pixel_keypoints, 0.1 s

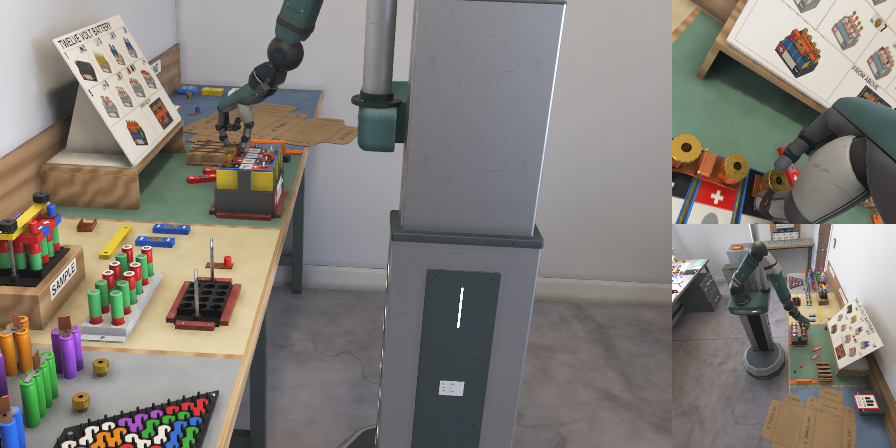R -223 -180 1705, -4 93 38, -92 -18 35, 13, tips 16 29 124, 16 68 125, 7 45 70. Base. Camera 1431, 4 -93 -37

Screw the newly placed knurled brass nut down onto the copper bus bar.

R398297500404379501394376499t486504500i513496500m500500499
